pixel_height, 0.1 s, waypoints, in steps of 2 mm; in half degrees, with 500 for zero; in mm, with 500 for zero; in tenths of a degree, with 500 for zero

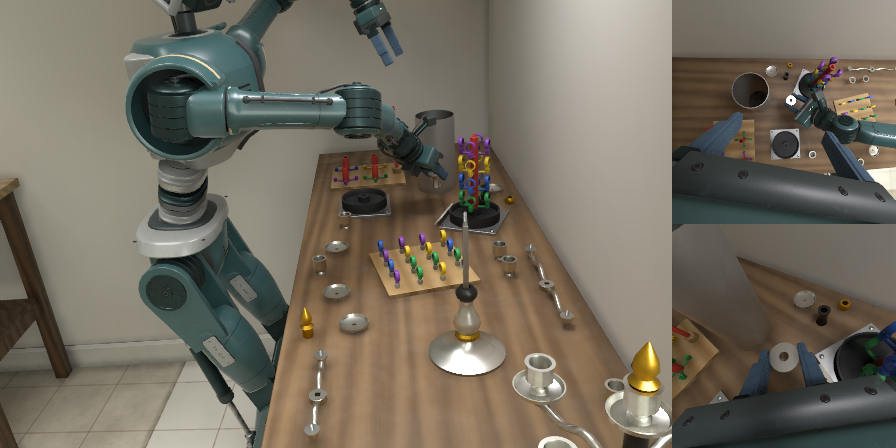R 194 550 1463, 51 68 52, 70 1 -71, 36. L 110 265 1525, 40 91 -12, -28 0 -96, 110. Base. Camera 1439, -4 41 91, 100 10 0

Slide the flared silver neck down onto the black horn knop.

R429165456500502499464 L392054587500501500500 B500500500
